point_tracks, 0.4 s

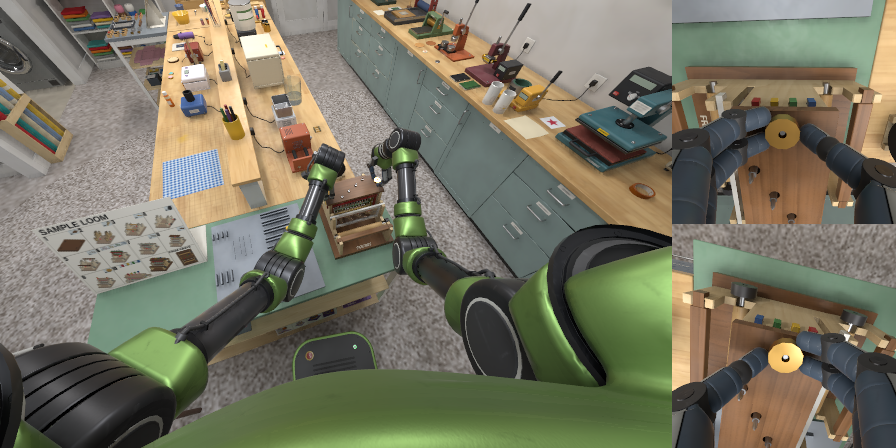R 166 -179 902, 0 53 85, 60 68 -42, 22, tips 0 -20 145, 12 18 146, -12 19 146. L -35 -124 868, 0 53 85, -23 -83 51, 22, tips 0 21 144, 12 -19 146, -12 -18 146. Base. Camera 899, 0 -52 -85
0: (381.4, 155.1, 0.800)
1: (372.8, 175.4, 0.911)
2: (379.9, 181.6, 0.893)
3: (0.000, -0.020, 0.145)
4: (0.012, 0.018, 0.146)
5: (-0.012, 0.019, 0.146)
10: (324.7, 168.4, 0.766)
11: (324.8, 187.1, 0.879)
12: (327.0, 195.2, 0.857)
13: (0.000, 0.021, 0.144)
14: (0.012, -0.019, 0.146)
15: (-0.012, -0.018, 0.146)
base: (0.000, 0.000, 0.000)

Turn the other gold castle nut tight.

0: (381.5, 155.4, 0.800)
1: (373.8, 178.9, 0.902)
2: (378.6, 178.4, 0.903)
3: (0.000, -0.001, 0.137)
4: (0.012, 0.003, 0.140)
5: (-0.012, 0.004, 0.140)
10: (324.5, 168.4, 0.766)
11: (323.4, 190.4, 0.870)
12: (328.4, 191.5, 0.867)
13: (0.000, 0.002, 0.136)
14: (0.012, -0.003, 0.140)
15: (-0.012, -0.002, 0.140)
base: (0.000, 0.000, 0.001)
